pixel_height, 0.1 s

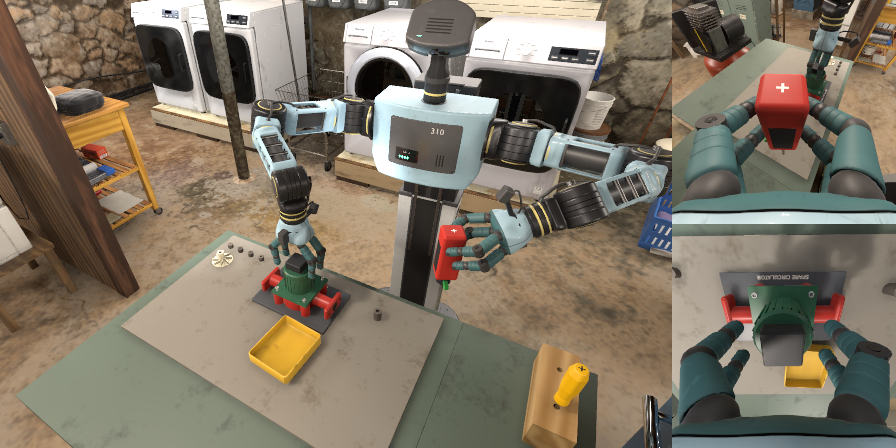R -102 627 680, 0 100 0, 87 0 -50, 83, tips 19 -50 131, 19 49 131, -19 49 131, -19 -49 131. L 212 469 542, -90 44 2, 3 1 100, 35, tips 19 24 130, 19 -27 131, -19 -27 131, -19 24 131. Base. Camera 766, -1 60 80, 100 2 0

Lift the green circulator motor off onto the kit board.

R297261140500500500501t500500500i500500500m500500500r500500500 L452247297500500500485t500469485i500546472m500546471r500456473 B500500500
